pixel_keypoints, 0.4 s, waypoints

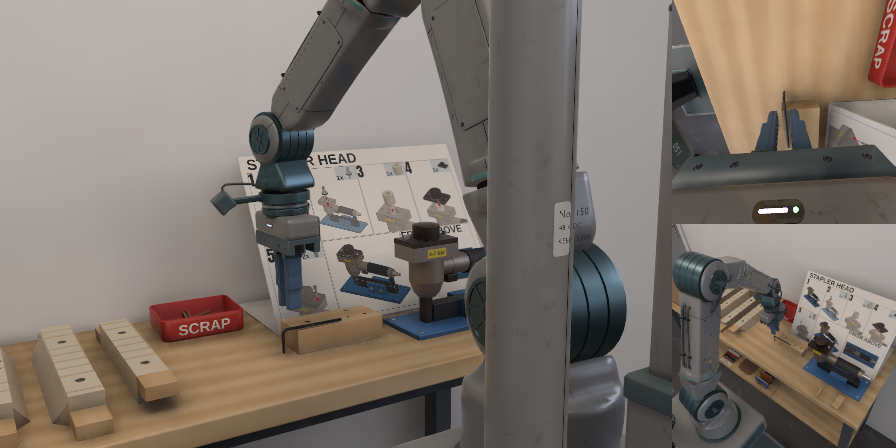R -64 104 975, 4 98 17, -48 -13 87, 14. Camera 355, -3 -98 -18

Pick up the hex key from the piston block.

R447528505457658506446649506
